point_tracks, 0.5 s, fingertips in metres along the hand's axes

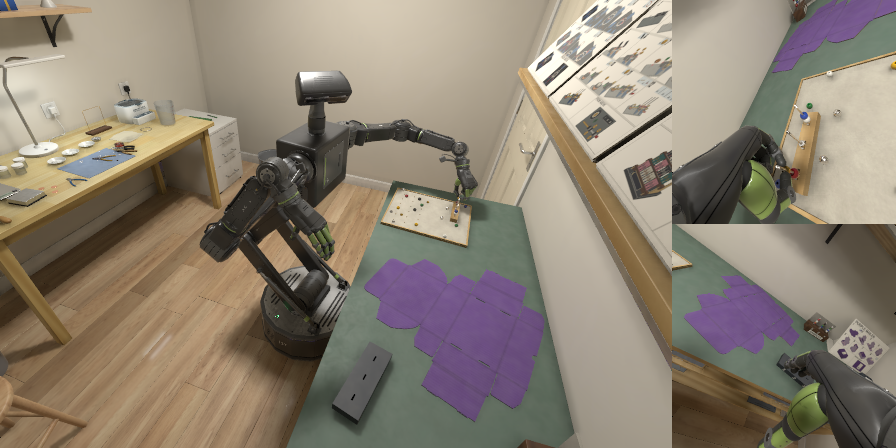R -67 54 894, -6 80 60, 89 31 -32, 96, tips 15 -12 123, 21 106 124, 4 106 125, -13 107 122, -28 104 102. L 567 -115 1505, -6 79 60, -34 -59 73, 1, tips 18 -34 106, 19 -57 108, 7 -44 65, -10 -42 58, -22 -42 52. Base. Camera 835, 6 -80 -60
0: (311.3, 206.6, 0.822)
1: (292.4, 236.0, 0.913)
2: (329.3, 250.2, 0.876)
3 thumb: (0.015, -0.012, 0.123)
4 index: (0.021, 0.106, 0.124)
5 middle: (0.004, 0.106, 0.125)
6 ring: (-0.013, 0.107, 0.122)
7 little: (-0.028, 0.104, 0.102)
10: (466.5, 174.9, 1.432)
11: (457.1, 196.8, 1.512)
12: (460.0, 199.2, 1.497)
13 thumb: (0.018, -0.034, 0.106)
14 index: (0.019, -0.057, 0.108)
15 middle: (0.007, -0.044, 0.065)
16 ring: (-0.010, -0.042, 0.058)
17 little: (-0.022, -0.042, 0.052)
base: (0.000, 0.000, 0.000)

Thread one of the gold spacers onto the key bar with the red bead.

0: (311.3, 206.6, 0.822)
1: (292.3, 236.0, 0.913)
2: (329.3, 250.2, 0.876)
10: (465.5, 177.8, 1.439)
11: (456.3, 199.5, 1.519)
12: (459.0, 201.8, 1.505)
13 thumb: (0.018, -0.038, 0.104)
14 index: (0.019, -0.053, 0.106)
15 middle: (0.007, -0.045, 0.065)
16 ring: (-0.011, -0.042, 0.058)
17 little: (-0.021, -0.042, 0.052)
